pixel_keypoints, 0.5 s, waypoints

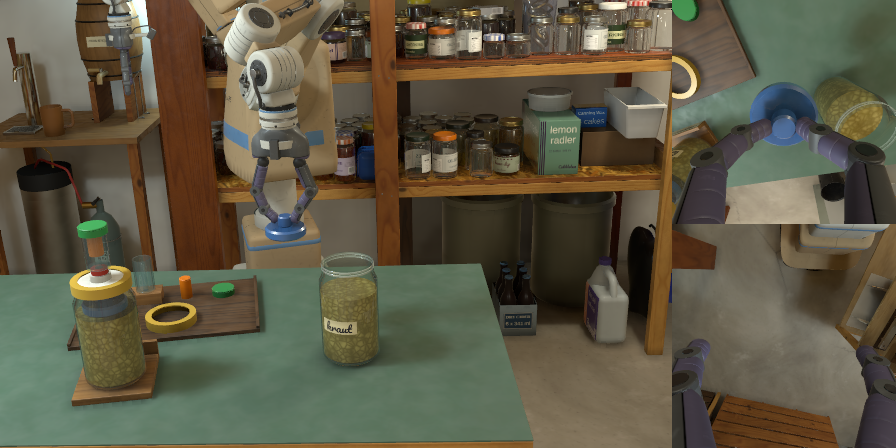R -539 -362 2097, 5 94 35, 20 33 -92, 126, tips 0 -74 146, 0 74 147. L -84 -16 1317, 4 94 35, 98 4 -21, 19, tips 0 18 146, 0 -17 147. Base. Camera 668, -5 -94 -35

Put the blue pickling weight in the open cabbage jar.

R287221500294284500292299500 L504393445515505448501505442t500490496i500515494 B500500500
